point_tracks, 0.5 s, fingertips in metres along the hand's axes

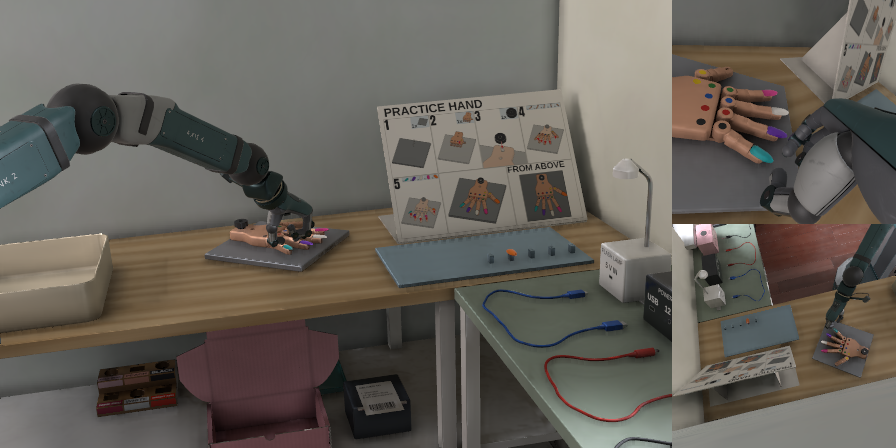R -93 41 1592, -10 86 50, 81 -22 54, 9, tips 18 30 106, 18 64 108, 6 43 74. Base. Camera 591, -6 -94 -32
0: (292.4, 190.3, 1.533)
1: (281.7, 245.4, 1.585)
2: (294.1, 242.0, 1.600)
3 thumb: (0.018, 0.030, 0.106)
4 index: (0.018, 0.064, 0.108)
5 middle: (0.006, 0.043, 0.074)
base: (0.000, 0.000, 0.000)

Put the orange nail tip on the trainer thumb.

0: (296.4, 190.2, 1.528)
1: (282.1, 243.6, 1.583)
2: (295.2, 241.3, 1.597)
3 thumb: (0.018, 0.029, 0.107)
4 index: (0.018, 0.064, 0.107)
